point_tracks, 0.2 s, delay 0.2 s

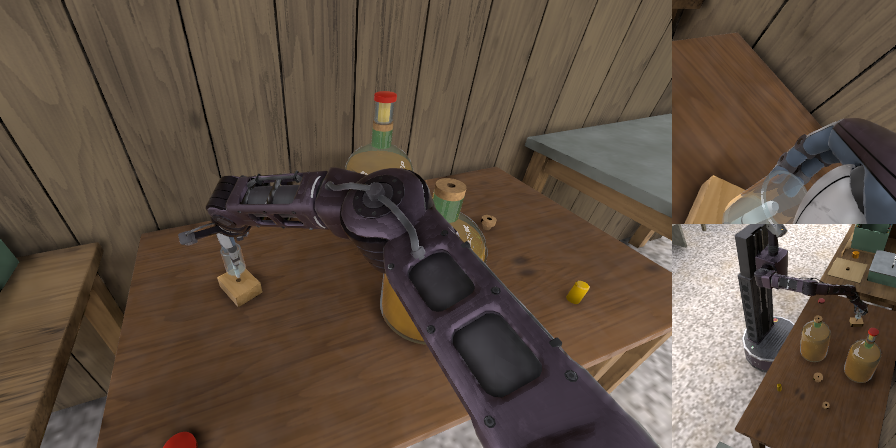R -210 60 650, 0 80 60, -48 -53 70, 34, tips 12 15 104, 20 62 105, 5 61 105, -8 35 48, -18 34 44. Base. Head -13 37. Camera 1245, 0 -80 -60
0: (218.2, 203.1, 0.578)
1: (234.6, 260.7, 0.631)
2: (228.1, 245.0, 0.669)
3: (0.012, 0.015, 0.104)
4: (0.020, 0.062, 0.105)
5: (0.005, 0.061, 0.105)
6: (-0.008, 0.035, 0.048)
7: (-0.018, 0.034, 0.044)
base: (0.000, 0.000, 0.000)
head: (-0.235, 0.643)

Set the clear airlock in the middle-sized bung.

0: (227.1, 172.3, 0.536)
1: (242.9, 234.6, 0.594)
2: (237.4, 223.5, 0.621)
3: (0.013, 0.028, 0.102)
4: (0.019, 0.055, 0.104)
5: (0.005, 0.055, 0.104)
6: (-0.008, 0.035, 0.047)
7: (-0.018, 0.034, 0.043)
